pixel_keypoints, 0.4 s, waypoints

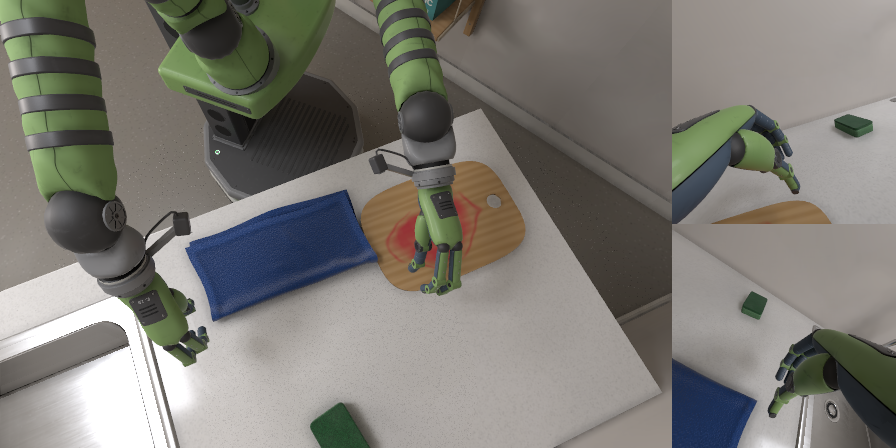R -224 146 657, -1 27 96, 36 90 -25, 32, tips 15 18 147, 23 65 144, 6 65 143. L 141 83 697, -10 76 64, -41 -62 67, 32, tips 15 -17 147, 23 -65 144, 6 -65 144. Camera 777, -1 -34 -94

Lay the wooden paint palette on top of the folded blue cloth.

R267588440305587450312631447t500500500i500500500m500500500 L642488516634568498650595484t500500500i500500500m500499501
